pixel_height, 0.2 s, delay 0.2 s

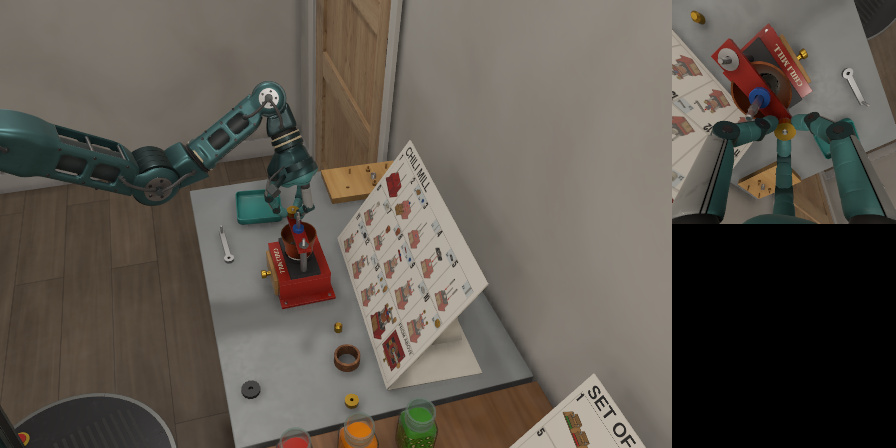R -65 865 999, 0 100 0, -64 0 77, 19, tips 0 -17 151, 16 9 152, -15 9 152. Base. Camera 1025, 2 67 74, 100 -3 0

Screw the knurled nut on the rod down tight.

R292208160500502500502t500498500i501501500m499501500 B500500500
